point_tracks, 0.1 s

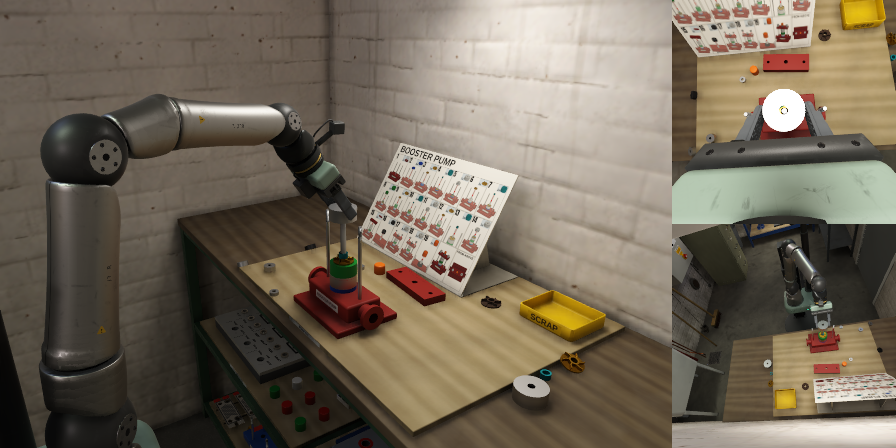R 10 -32 1074, 49 65 58, 53 30 -79, 57. Base. Camera 597, -1 -94 -35
0: (309.1, 165.1, 1.005)
1: (330.1, 202.3, 1.105)
2: (350.6, 212.7, 1.044)
base: (0.000, 0.000, 0.000)

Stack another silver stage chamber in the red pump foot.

0: (309.2, 170.8, 1.009)
1: (330.8, 207.7, 1.107)
2: (349.8, 217.6, 1.050)
